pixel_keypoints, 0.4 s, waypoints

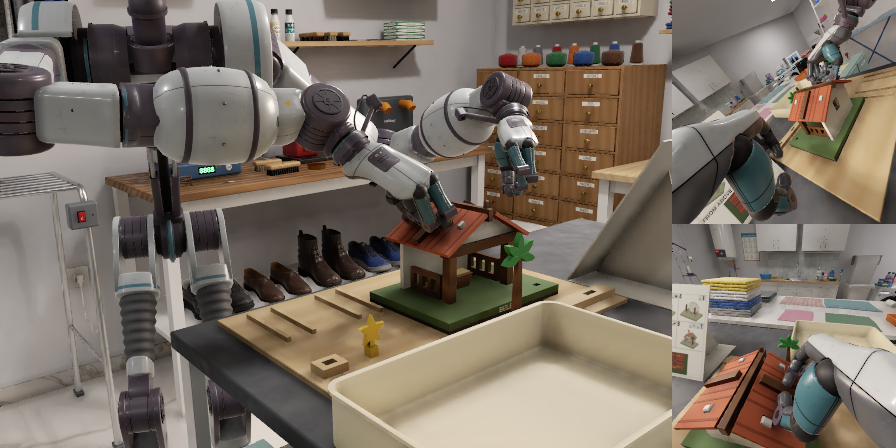R 154 8 1027, 46 76 45, 53 17 -83, 2, tips 25 41 133, 28 71 135, 9 55 81. L 347 -53 1250, 3 100 -2, -2 2 100, 15, tips 24 -33 133, 26 -83 135, 9 -55 92. Camera 396, -3 -97 -24

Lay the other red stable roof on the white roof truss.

R564418500590506503601510499t500499500i500501500m500500500 L675358475675454480682453474t500500500i499500500m500500500
